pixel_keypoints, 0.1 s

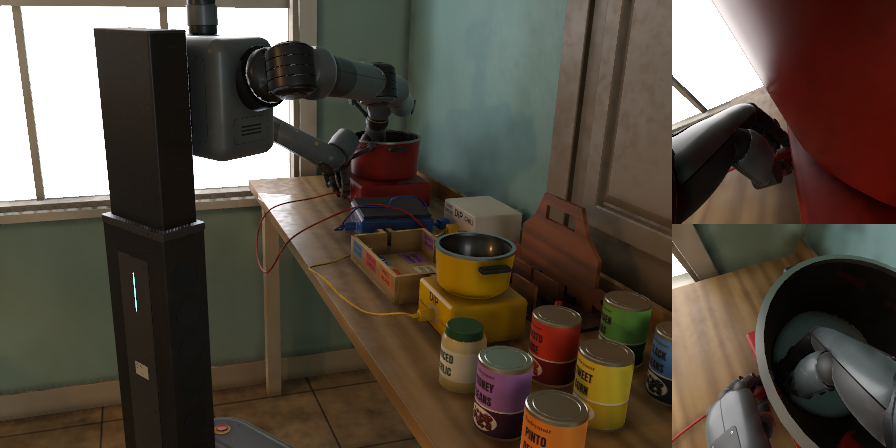R 65 -177 2036, -54 84 10, 50 22 84, 0, tips 16 49 121, 24 55 125, 6 52 125, -13 41 62. L 22 -96 2046, 18 86 48, 47 36 -81, 10, tips 11 -32 122, 25 -60 124, 6 -58 124, -13 -42 57. Base. Camera 574, 1 -95 -31

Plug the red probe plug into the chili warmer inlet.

R540361501516410498521414502t503509496i499490497m500491495r500500500 L503399493512451503509447498t514453470i498527486m500527484r500501501 B500500500
